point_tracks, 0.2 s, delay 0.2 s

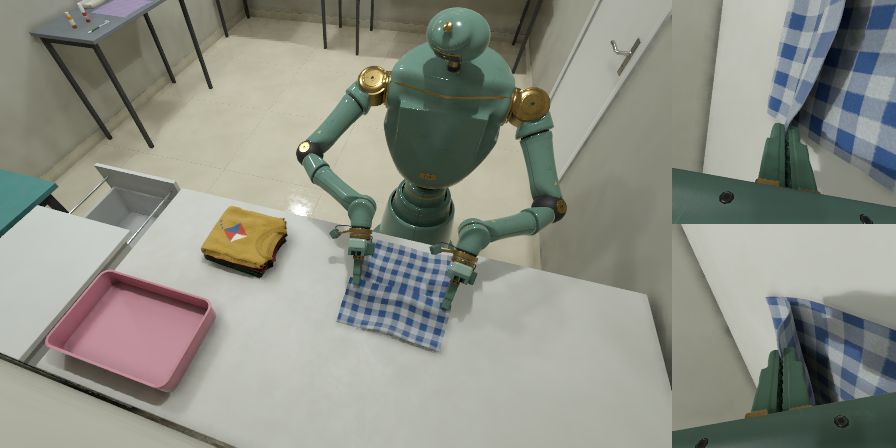R 61 165 1016, -8 100 -5, 21 7 98, 2. L 306 224 961, -36 93 2, 21 7 97, 2. Base. Camera 964, -3 -62 -78
0: (359.0, 238.5, 1.022)
1: (355.2, 279.5, 1.005)
2: (356.3, 278.8, 1.026)
10: (460.8, 263.2, 0.959)
11: (444.6, 302.7, 0.972)
12: (445.4, 303.9, 0.950)
base: (0.000, 0.000, 0.000)

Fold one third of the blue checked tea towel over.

0: (361.7, 235.6, 1.062)
1: (358.2, 275.0, 1.045)
2: (359.1, 274.6, 1.064)
10: (459.8, 259.4, 0.999)
11: (444.2, 297.6, 1.009)
12: (444.9, 298.5, 0.989)
